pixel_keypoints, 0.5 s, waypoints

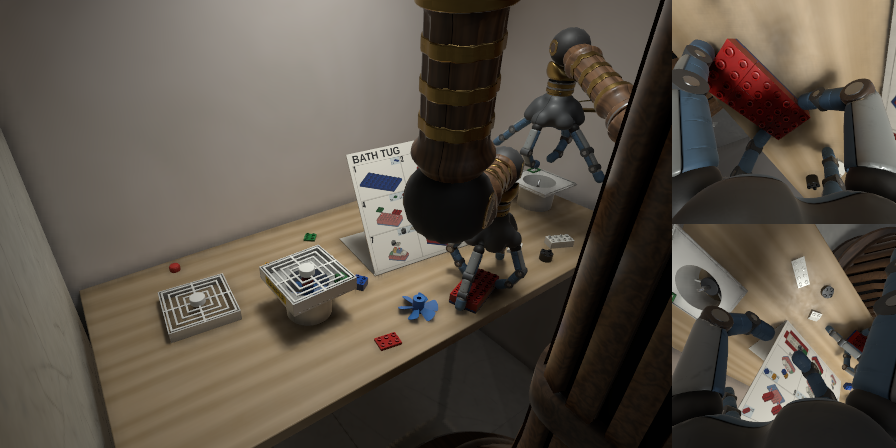R 527 -152 1142, 2 86 51, -84 29 -45, 42, tips 0 -31 163, 146 0 157, 0 31 163, -146 0 157. L 343 126 1052, 2 86 51, -79 -30 53, 60, tips 0 39 171, 120 0 175, 1 -41 171, -116 0 177. Base. Camera 1432, -2 -86 -51

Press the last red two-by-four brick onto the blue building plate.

R715341499712406501695415498t500500501i500500500m500500500r500500500 L653505491628560493664581489t500500502i526500482m499502501r470500481 B500500500
